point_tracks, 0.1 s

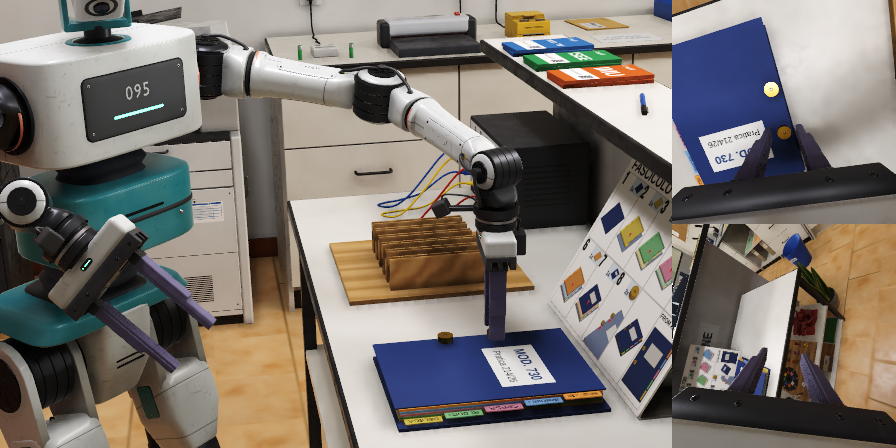R -183 144 1360, 76 64 2, -64 76 14, 60. L 252 160 1755, 3 94 33, 1 -33 95, 45. Base. Camera 786, -4 -94 -33
0: (111.1, 277.0, 1.358)
1: (206.5, 315.4, 1.355)
2: (165.8, 363.8, 1.366)
10: (494.6, 253.3, 1.716)
11: (491.1, 315.7, 1.786)
12: (496.3, 332.7, 1.724)
base: (0.000, 0.000, 0.000)

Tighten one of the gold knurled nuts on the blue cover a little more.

0: (111.0, 276.9, 1.358)
1: (206.5, 315.3, 1.355)
2: (165.8, 363.8, 1.366)
10: (494.3, 256.9, 1.718)
11: (491.1, 319.1, 1.788)
12: (496.2, 336.2, 1.726)
